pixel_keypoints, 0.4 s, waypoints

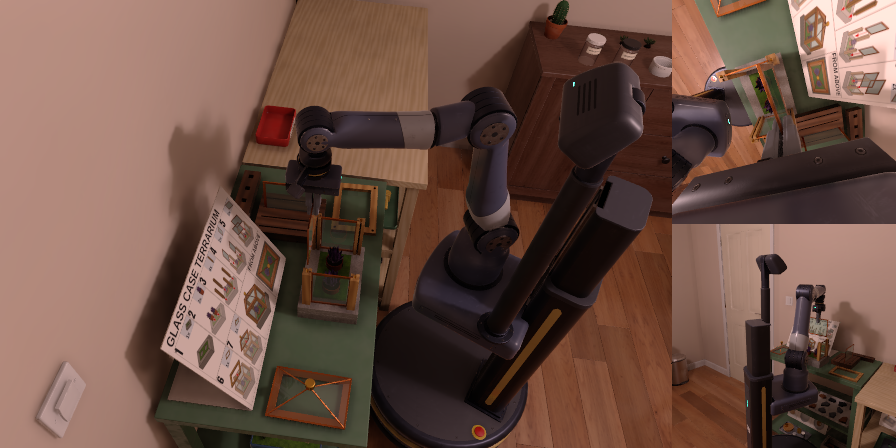R -50 -34 1123, -5 64 77, -99 -12 4, 3. Base. Camera 1143, 5 -64 -77

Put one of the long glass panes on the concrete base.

R478423505481481505473481505 B500500500
